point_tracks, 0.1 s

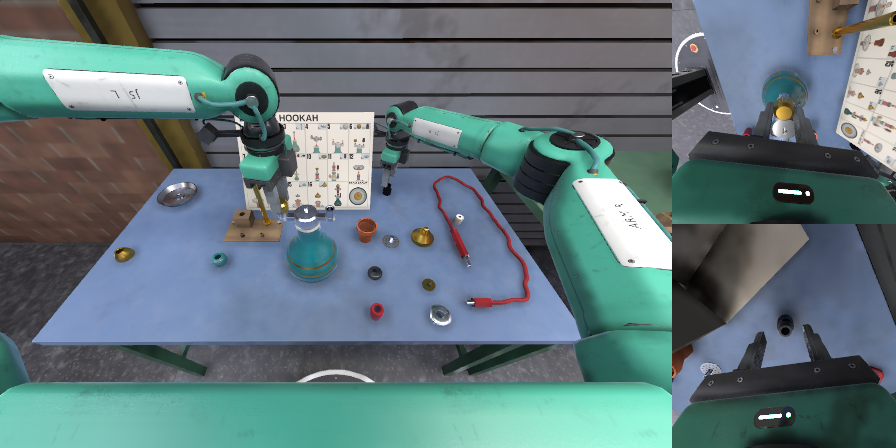R 182 -160 778, -1 66 75, 50 -64 58, 55. L -117 -48 466, 0 67 74, 22 -72 65, 30. Base. Head 0 48. Camera 543, 0 -67 -75
0: (394.7, 145.1, 0.689)
1: (383.4, 182.8, 0.757)
2: (391.3, 171.5, 0.800)
10: (265.5, 146.9, 0.377)
11: (283.3, 192.5, 0.482)
12: (274.1, 208.3, 0.449)
base: (0.000, 0.000, 0.000)
head: (0.000, 0.838)

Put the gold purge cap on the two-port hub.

10: (266.6, 151.3, 0.383)
11: (281.3, 199.9, 0.478)
12: (277.7, 206.2, 0.465)
